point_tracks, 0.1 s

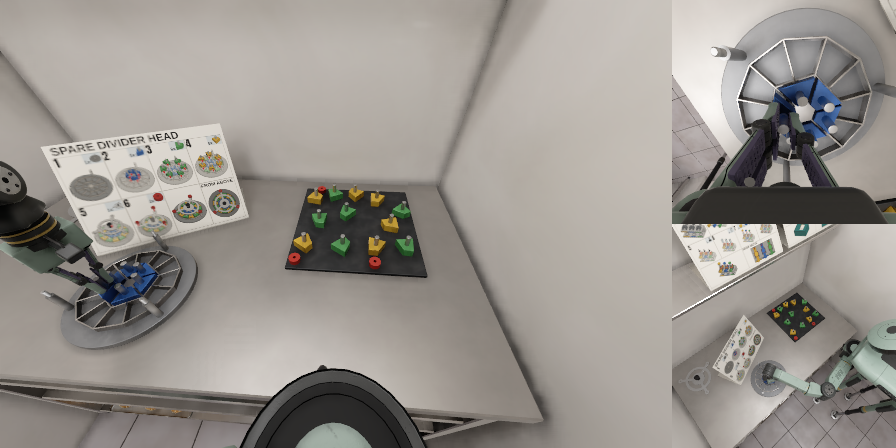R -517 123 487, 0 73 69, 38 -64 67, 10. Base. Camera 508, 0 -73 -68
0: (49.0, 242.9, 0.405)
1: (89.6, 285.5, 0.477)
2: (104.9, 274.2, 0.497)
base: (0.000, 0.000, 0.000)

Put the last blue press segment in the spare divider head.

0: (51.9, 244.8, 0.408)
1: (92.7, 286.0, 0.482)
2: (106.1, 276.2, 0.499)
